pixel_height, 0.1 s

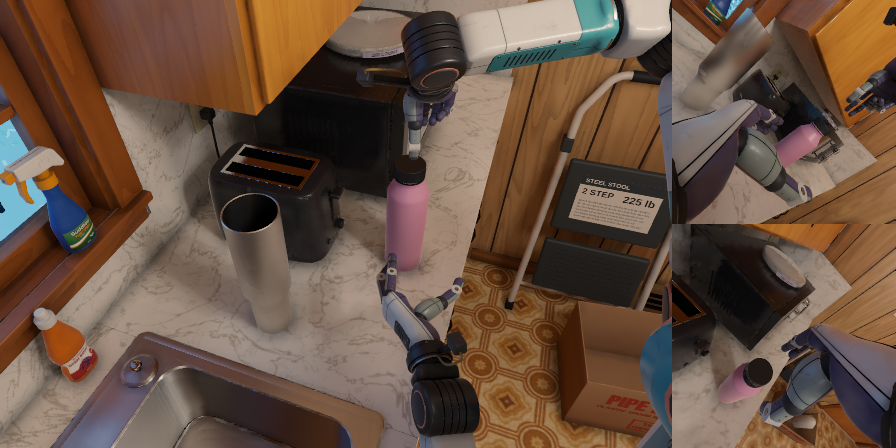R 114 465 683, 0 100 0, 20 0 98, 80, tips 15 0 122, 24 95 122, 6 95 123, -9 31 78, -19 32 71. L 116 616 511, 48 0 88, 88 0 -48, 93, tips 15 10 122, 21 -103 119, 4 -105 123, -13 -106 119, -28 -102 98. Camera 809, -3 70 71, 100 4 0

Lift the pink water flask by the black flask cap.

R413142317500500500496t500504500i500498501m500497500r500500499l501500500 L422271193
